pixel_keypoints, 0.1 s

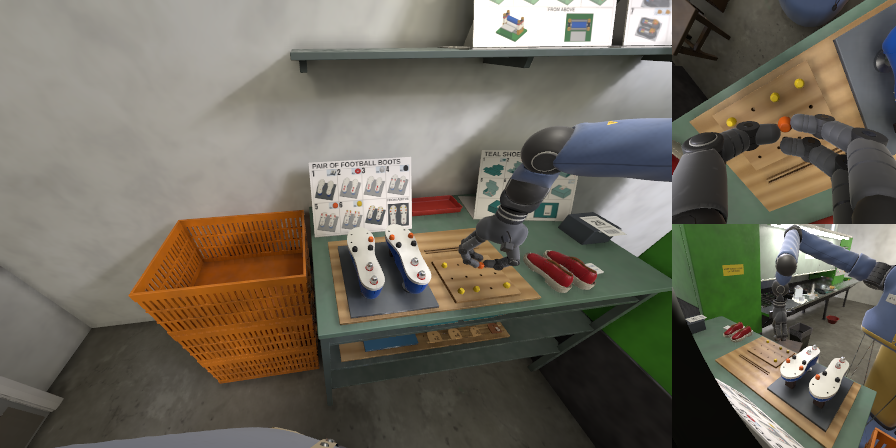R 436 121 676, 1 77 64, -90 -27 34, 5, tips 0 -16 159, 15 17 161, -15 6 158. Base. Camera 639, -1 -77 -64

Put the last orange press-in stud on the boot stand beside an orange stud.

R642502499629549501623546496t500505497i500495497m500500500 B500500500
